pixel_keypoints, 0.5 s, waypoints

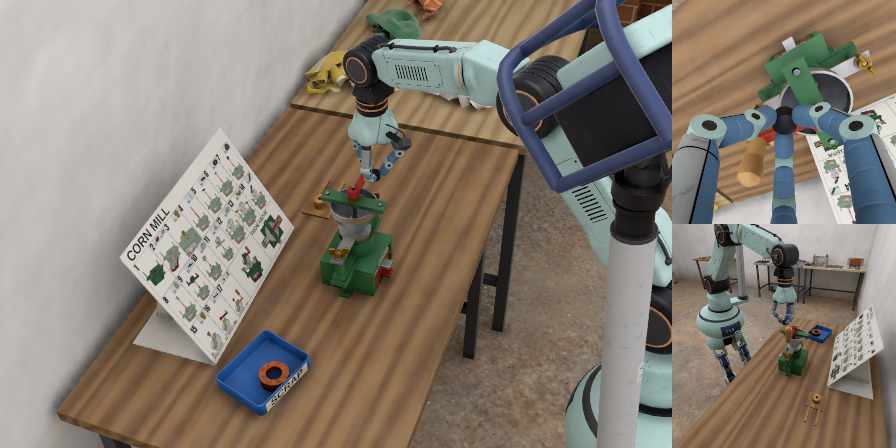R 77 -106 1594, 7 73 68, -99 16 -7, 16, tips 0 -16 146, 15 8 146, -14 8 146. Base. Camera 2075, -6 -74 -67

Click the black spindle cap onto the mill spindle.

R512349495520421494510423495t500510495i486492492m515492491 B500500500
